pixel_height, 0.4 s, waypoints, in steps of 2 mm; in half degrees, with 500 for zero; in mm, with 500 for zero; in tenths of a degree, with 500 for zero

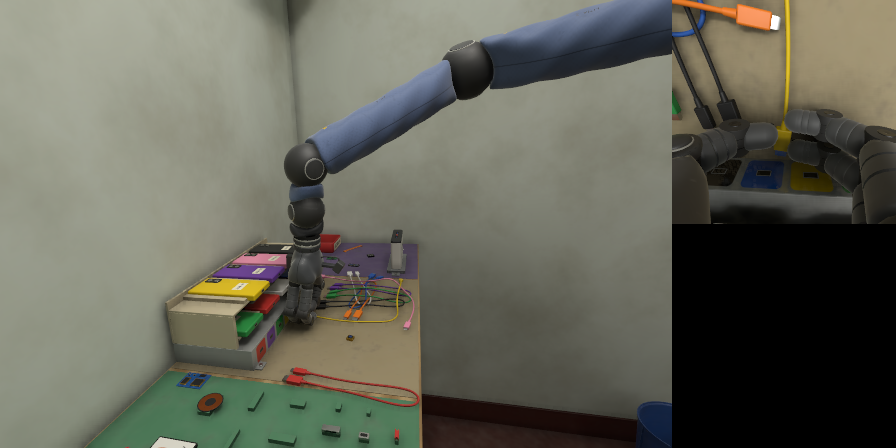R -88 393 716, -7 99 10, -32 8 -95, 7, tips 0 -17 158, 15 10 160, -15 14 160. Base. Camera 1200, -1 23 97, 100 5 0

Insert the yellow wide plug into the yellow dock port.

R306303419500500500493t500504499i500498499m500497499 B500500500
